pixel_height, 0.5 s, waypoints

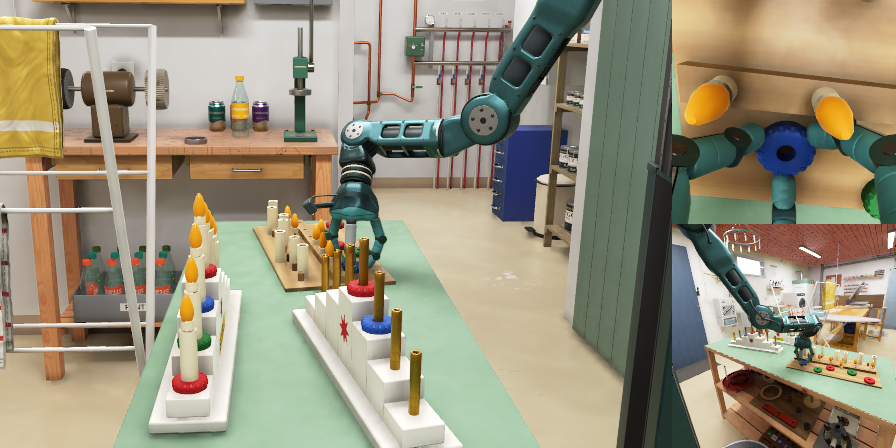R 39 455 1431, 0 100 0, 17 0 99, 37, tips 0 -24 152, 24 14 152, -24 14 152. Base. Camera 479, 0 25 97, 100 -1 0

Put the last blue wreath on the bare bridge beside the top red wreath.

R360230100500526500484t500515493i480489490m520489490 B500500500
